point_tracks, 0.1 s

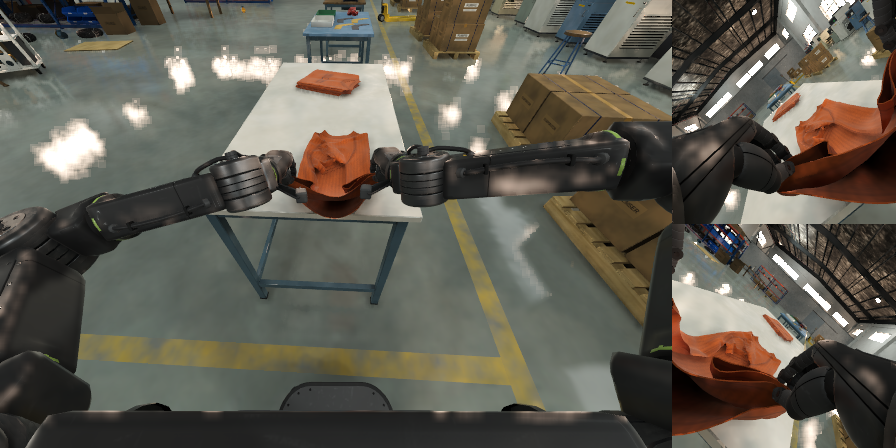R 93 -108 519, -6 28 96, -12 -95 27, 0, tips 15 40 101, 18 52 106, 3 49 106, -10 43 102, -23 44 92. L -105 -100 516, 4 28 96, -9 96 -27, 0, tips 15 -42 101, 17 -52 106, 3 -46 105, -11 -42 103, -23 -44 92. Base. Head 0 50. Camera 1359, 0 -64 -77
0: (390.6, 144.7, 0.404)
1: (376.0, 180.4, 0.517)
2: (374.6, 172.6, 0.522)
3: (0.015, 0.040, 0.101)
4: (0.018, 0.052, 0.106)
5: (0.003, 0.049, 0.106)
6: (-0.010, 0.043, 0.102)
7: (-0.023, 0.044, 0.092)
10: (273.4, 148.2, 0.401)
11: (288.8, 183.3, 0.514)
12: (290.1, 175.5, 0.519)
13: (0.015, -0.042, 0.101)
14: (0.017, -0.052, 0.106)
15: (0.003, -0.046, 0.105)
16: (-0.011, -0.042, 0.103)
17: (-0.023, -0.044, 0.092)
base: (0.000, 0.000, 0.000)
head: (0.001, 0.872)

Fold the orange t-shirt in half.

0: (390.8, 144.0, 0.402)
1: (376.3, 180.0, 0.514)
2: (374.8, 172.0, 0.520)
3: (0.018, 0.067, 0.084)
4: (0.016, 0.027, 0.095)
5: (0.004, 0.038, 0.100)
7: (-0.023, 0.045, 0.092)
10: (273.0, 147.1, 0.399)
11: (288.5, 182.5, 0.511)
12: (289.8, 174.6, 0.517)
13: (0.018, -0.067, 0.084)
14: (0.016, -0.026, 0.094)
15: (0.004, -0.037, 0.100)
